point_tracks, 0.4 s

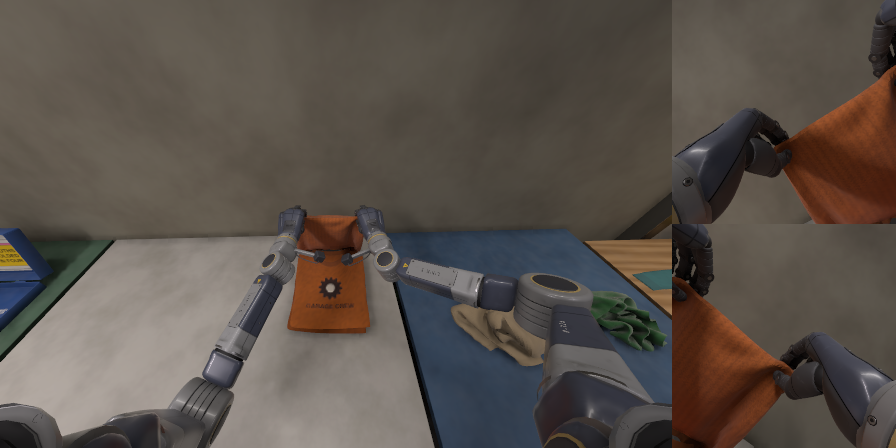R 81 -15 770, -10 -6 99, -18 -98 -8, 1, tips 21 43 122, 21 61 126, 4 58 125, -12 53 122, -28 55 109. L -114 -14 767, 7 -7 99, -5 100 7, 3, tips 14 -42 122, 21 -60 125, 4 -60 125, -13 -55 122, -27 -56 109. Base. Head 0 42. Camera 1590, 0 -74 -67
0: (367.0, 220.5, 0.651)
1: (359.2, 221.8, 0.771)
2: (358.1, 215.7, 0.769)
3: (0.021, 0.043, 0.122)
4: (0.021, 0.061, 0.126)
5: (0.004, 0.058, 0.125)
6: (-0.012, 0.053, 0.122)
7: (-0.028, 0.055, 0.109)
10: (292.8, 221.2, 0.648)
11: (301.7, 222.3, 0.768)
12: (302.0, 215.6, 0.767)
13: (0.014, -0.042, 0.122)
14: (0.021, -0.060, 0.125)
15: (0.004, -0.060, 0.125)
16: (-0.013, -0.055, 0.122)
17: (-0.027, -0.056, 0.109)
base: (0.000, 0.000, 0.000)
head: (-0.001, 0.734)

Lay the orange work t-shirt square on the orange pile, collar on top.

0: (367.4, 225.1, 0.644)
1: (359.4, 225.5, 0.764)
2: (358.4, 219.7, 0.763)
3: (0.018, 0.061, 0.114)
4: (0.020, 0.045, 0.121)
5: (0.004, 0.052, 0.122)
10: (292.1, 226.2, 0.642)
11: (301.2, 226.1, 0.762)
12: (301.4, 220.2, 0.760)
13: (0.017, -0.059, 0.115)
14: (0.020, -0.045, 0.120)
15: (0.005, -0.053, 0.122)
16: (-0.013, -0.053, 0.121)
